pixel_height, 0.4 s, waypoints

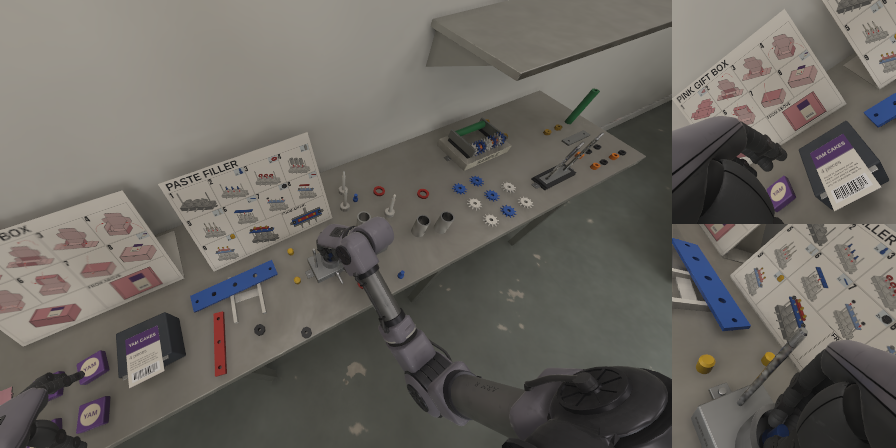R -18 707 334, -3 100 -1, -84 -2 54, 7, tips 15 34 125, 21 56 125, 5 56 125, -12 43 56, -28 40 51. L -456 560 -34, 0 100 0, 56 0 -83, 96, tips 15 12 123, 26 -105 124, 5 -106 125, -16 -106 122, -40 -102 103. Base. Head -34 58. Camera 776, 0 85 53, 100 0 0

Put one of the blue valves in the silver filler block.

R329254069500500500507t500497500i500503500m500504500r500500500l500500500
